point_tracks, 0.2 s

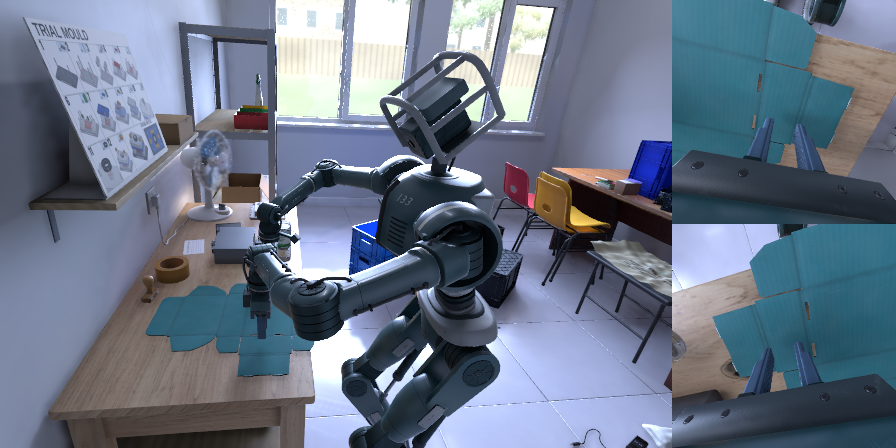R -217 159 1273, -5 92 38, 10 39 -92, 30. L -190 271 997, -6 92 39, 10 39 -91, 30. Base. Camera 703, 6 -92 -38
0: (268.7, 238.3, 1.227)
1: (269.5, 267.7, 1.296)
2: (268.7, 275.2, 1.250)
10: (260.9, 288.4, 0.950)
11: (260.7, 334.6, 0.974)
12: (262.1, 322.3, 1.019)
base: (0.000, 0.000, 0.000)

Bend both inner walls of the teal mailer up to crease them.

0: (269.2, 244.6, 1.236)
1: (270.0, 273.5, 1.305)
2: (269.2, 281.2, 1.259)
10: (263.3, 297.1, 0.960)
11: (262.8, 342.7, 0.983)
12: (263.9, 330.2, 1.029)
